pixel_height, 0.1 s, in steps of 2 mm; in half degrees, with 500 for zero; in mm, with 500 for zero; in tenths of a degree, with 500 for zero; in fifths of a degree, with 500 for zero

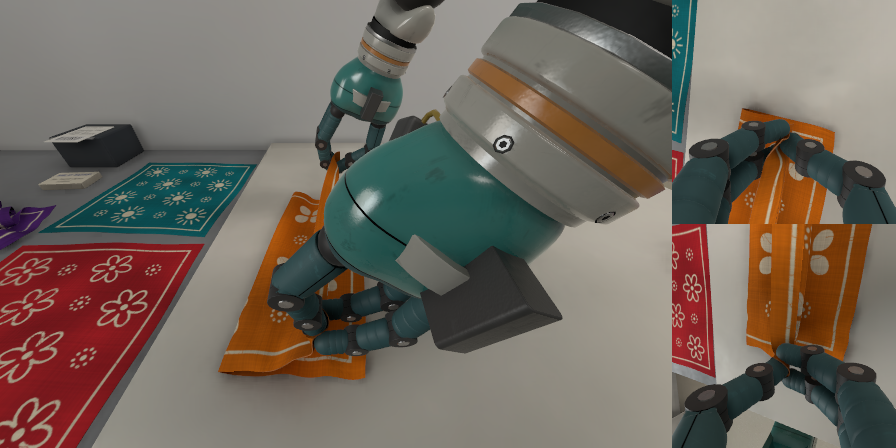R -10 163 93, -45 88 12, 89 44 8, 0, tips 0 -4 144, 12 2 145, -12 5 145. L 3 160 362, -32 92 23, 95 31 8, 0, tips 0 5 144, 12 -4 145, -12 -5 146. Base. Head 0 38. Camera 1037, 0 61 79, 100 0 0

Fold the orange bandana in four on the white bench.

R334333431498499503500t500509496i500494496m500492496 L342171432501500504500t500491495i500507497m500508497 B500500500
